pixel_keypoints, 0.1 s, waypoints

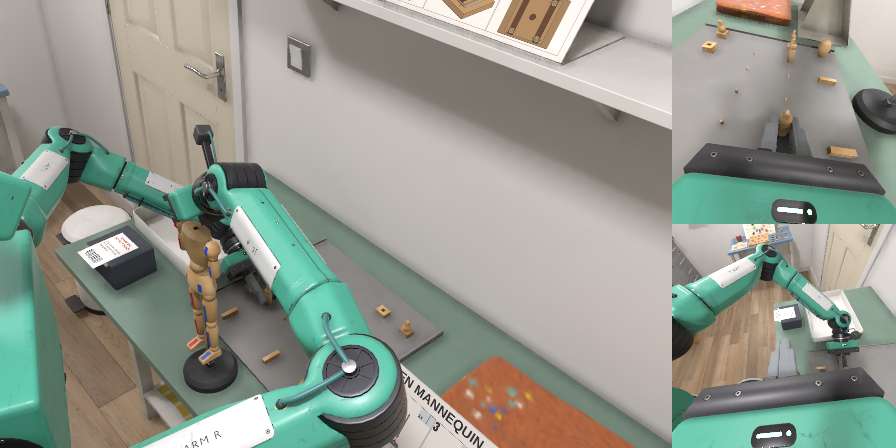R -267 -38 1062, -59 7 80, 73 -38 57, 0. L -156 164 1416, 53 82 -22, -77 35 -54, 17. Base. Camera 1795, 5 -80 -60

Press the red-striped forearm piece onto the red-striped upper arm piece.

R374455499340470500350463500 L405537498428605501435600495 B500499500
